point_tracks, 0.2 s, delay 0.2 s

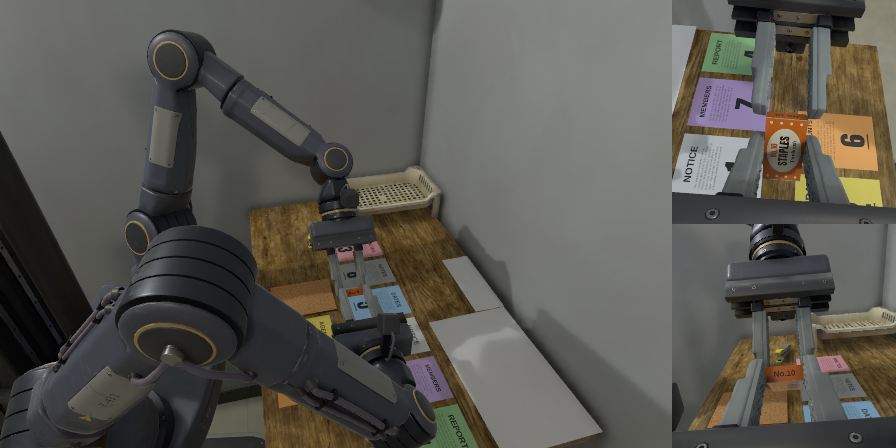R 33 118 676, -20 -55 81, 98 -14 15, 30. L 26 112 715, 16 98 -12, -98 14 -16, 30. Base. Camera 1572, -3 -82 -57
0: (374.9, 352.4, 0.579)
1: (339.9, 296.6, 0.672)
2: (369.1, 291.7, 0.680)
10: (338.9, 219.8, 0.730)
11: (335.6, 288.9, 0.712)
12: (363.3, 284.4, 0.719)
base: (0.000, 0.000, 0.000)

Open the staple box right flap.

0: (375.7, 352.3, 0.575)
1: (340.6, 296.2, 0.668)
2: (369.5, 291.3, 0.676)
10: (339.1, 219.9, 0.729)
11: (336.4, 289.0, 0.712)
12: (363.0, 284.5, 0.719)
